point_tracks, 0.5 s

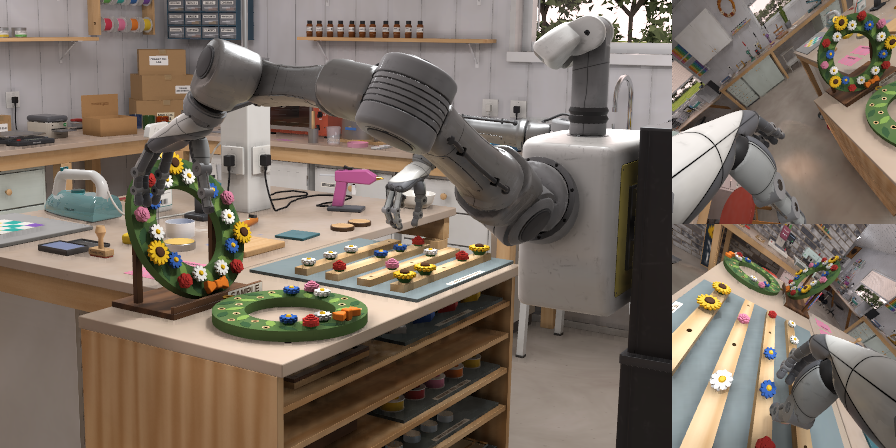R 170 -4 2528, -1 98 18, -84 9 -54, 36, tips 14 24 134, 25 76 135, 6 76 135, -11 43 72. L -241 -36 1617, -1 98 19, 84 11 -53, 104, tips 9 10 133, 25 -112 135, 6 -113 135, -11 -113 131. Base. Camera 1421, 1 -98 -19
0: (406.4, 172.1, 2.506)
1: (414.3, 220.2, 2.543)
2: (395.8, 222.3, 2.513)
3: (0.014, 0.024, 0.134)
4: (0.025, 0.076, 0.135)
5: (0.006, 0.076, 0.135)
6: (-0.011, 0.043, 0.072)
10: (178.0, 122.4, 1.595)
11: (210.7, 203.7, 1.584)
12: (150.1, 196.2, 1.650)
13: (0.009, 0.010, 0.133)
14: (0.025, -0.112, 0.135)
15: (0.006, -0.113, 0.135)
16: (-0.011, -0.113, 0.131)
base: (0.000, 0.000, 0.000)

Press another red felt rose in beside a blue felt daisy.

0: (418.9, 174.0, 2.566)
1: (427.4, 221.0, 2.602)
2: (408.5, 222.9, 2.575)
5: (0.006, 0.077, 0.135)
10: (178.0, 122.3, 1.595)
11: (210.8, 203.5, 1.584)
12: (150.2, 196.1, 1.650)
